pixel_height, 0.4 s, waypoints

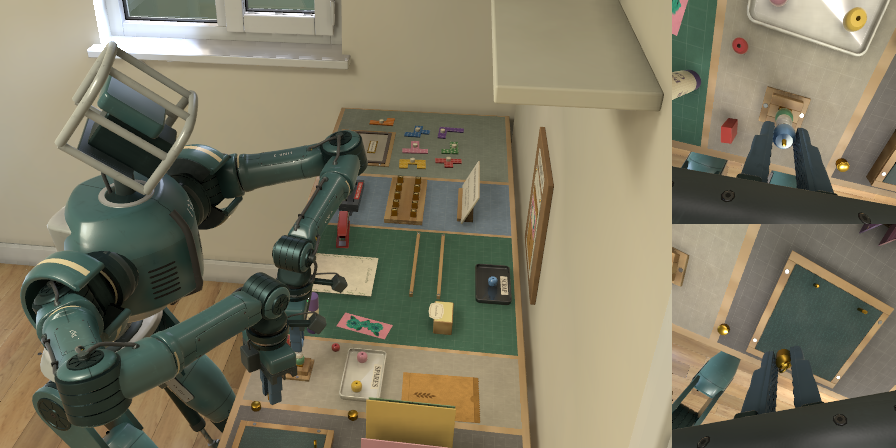R -125 965 969, -1 100 0, 51 0 -86, 15. L -91 1025 1169, 0 100 0, -10 0 -99, 21. Base. Camera 1104, -1 54 84, 100 2 0

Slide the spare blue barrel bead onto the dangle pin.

R271391139500500500493 L297344069500500500496 B500500500
